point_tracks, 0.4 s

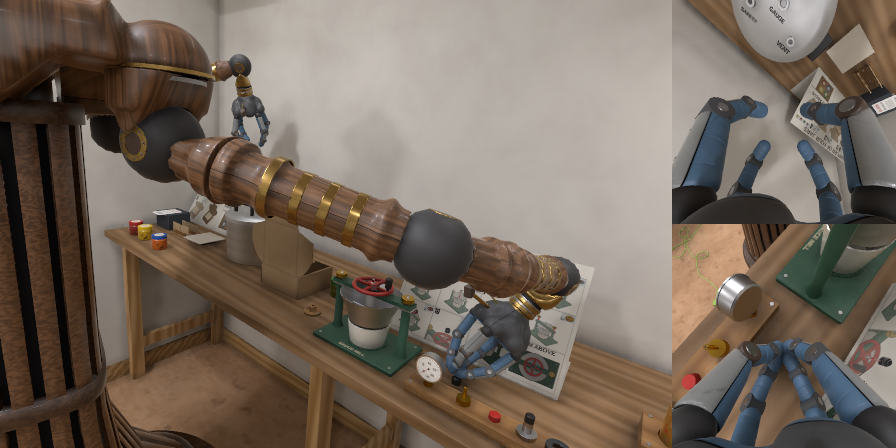R 269 314 831, -64 73 22, 58 28 77, 1, tips 0 -12 180, 12 -2 181, 0 9 179, -11 -2 178. L -334 -340 1528, 6 84 54, -66 44 -61, 69, tips 0 45 179, 45 0 179, 0 -44 179, -44 0 178. Base. Camera 1304, 8 -97 -25
0: (497.0, 328.6, 0.804)
1: (455.3, 365.2, 0.823)
2: (458.5, 365.1, 0.839)
3: (0.000, -0.012, 0.180)
4: (0.012, -0.002, 0.181)
5: (0.000, 0.009, 0.179)
6: (-0.011, -0.002, 0.178)
10: (247.3, 109.7, 1.463)
11: (243.8, 142.7, 1.500)
12: (261.3, 136.1, 1.555)
13: (0.000, 0.045, 0.179)
14: (0.045, 0.000, 0.179)
15: (0.000, -0.044, 0.179)
16: (-0.044, 0.000, 0.178)
base: (0.000, 0.000, 0.000)

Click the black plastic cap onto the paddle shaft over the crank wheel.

0: (496.6, 327.8, 0.815)
1: (455.6, 363.9, 0.834)
2: (458.6, 363.8, 0.849)
3: (0.000, -0.006, 0.177)
4: (0.004, -0.002, 0.176)
5: (-0.002, 0.004, 0.176)
6: (-0.008, 0.003, 0.177)
10: (247.4, 109.7, 1.463)
11: (243.9, 142.7, 1.500)
12: (261.4, 136.1, 1.555)
13: (0.000, 0.044, 0.179)
14: (0.045, 0.000, 0.178)
15: (0.000, -0.045, 0.178)
16: (-0.044, 0.000, 0.179)
